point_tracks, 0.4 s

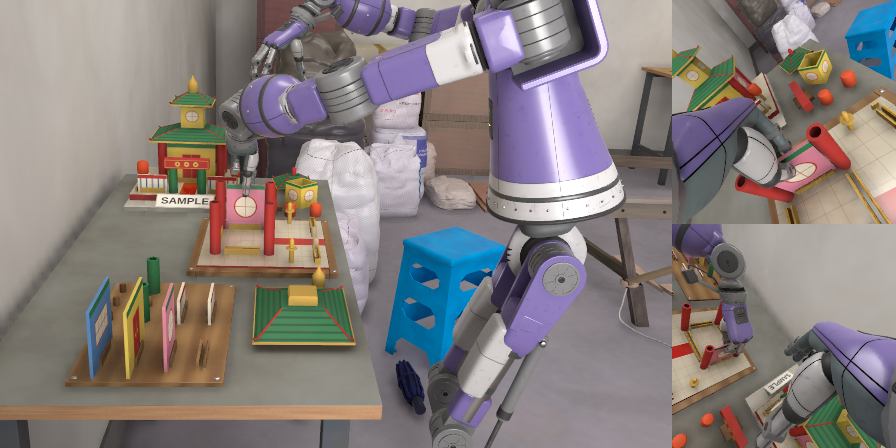R -127 -340 1665, -6 94 33, -82 14 -55, 96, tips 15 -12 123, 21 106 124, 4 106 125, -13 107 122. L -198 -77 1570, -9 94 34, 8 34 -94, 3, tips 14 -36 124, 23 -54 126, 6 -54 125, -10 -43 56. Base. Camera 1346, 5 -94 -33
0: (282.7, 25.8, 1.626)
1: (301.9, 77.8, 1.697)
2: (259.3, 79.3, 1.633)
3: (0.015, -0.012, 0.123)
4: (0.021, 0.106, 0.124)
5: (0.004, 0.106, 0.125)
6: (-0.013, 0.107, 0.122)
10: (248.3, 135.2, 1.529)
11: (245.3, 189.8, 1.559)
12: (245.7, 186.7, 1.580)
13: (0.014, -0.036, 0.124)
14: (0.023, -0.054, 0.126)
15: (0.006, -0.054, 0.125)
16: (-0.010, -0.043, 0.056)
base: (0.000, 0.000, 0.000)

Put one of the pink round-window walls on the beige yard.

0: (282.7, 25.7, 1.626)
1: (301.9, 77.8, 1.697)
2: (259.3, 79.2, 1.633)
10: (248.4, 134.8, 1.529)
11: (245.2, 190.3, 1.552)
12: (245.8, 185.4, 1.587)
13: (0.015, -0.029, 0.124)
14: (0.023, -0.063, 0.126)
15: (0.006, -0.063, 0.125)
16: (-0.010, -0.042, 0.059)
